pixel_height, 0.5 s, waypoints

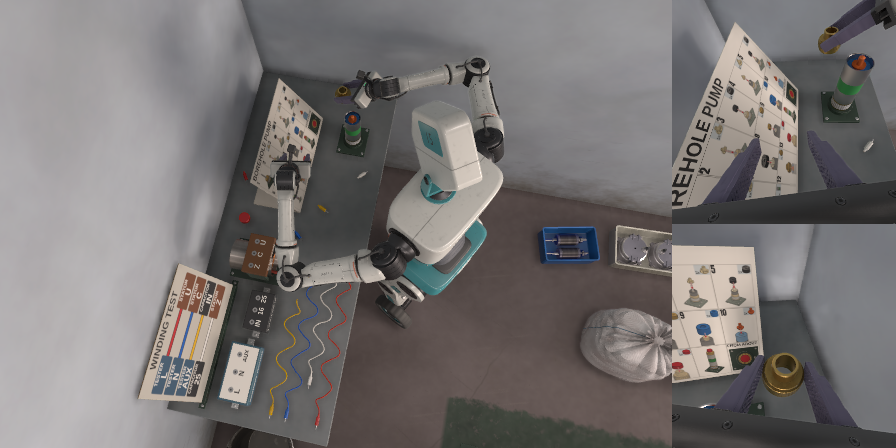R -51 1718 1012, -63 70 34, 49 1 87, 59. L -212 1680 738, 3 78 63, 100 0 -4, 70. Base. Camera 1912, -4 96 28, 100 4 0

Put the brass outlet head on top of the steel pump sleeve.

R348099257504515503495 L296156234500498500500 B499500500
